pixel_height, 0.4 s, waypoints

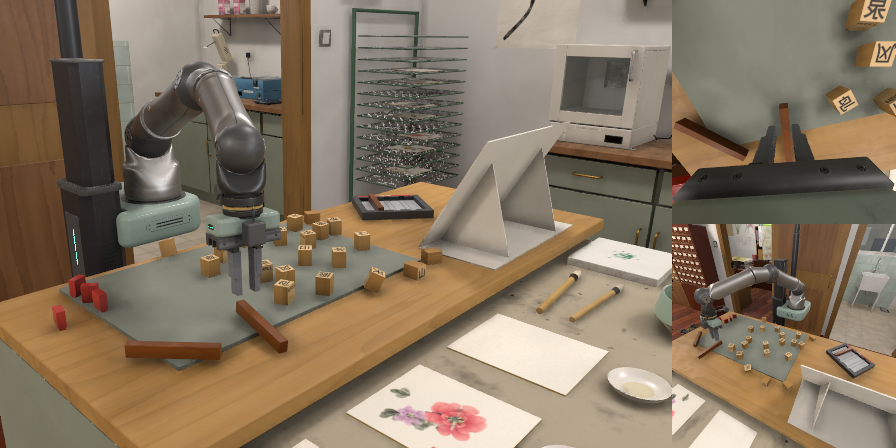R -144 394 903, 1 100 -7, 80 3 60, 22. Base. Camera 468, 0 30 95, 100 -1 0

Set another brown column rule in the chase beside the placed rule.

R246297051502499500504
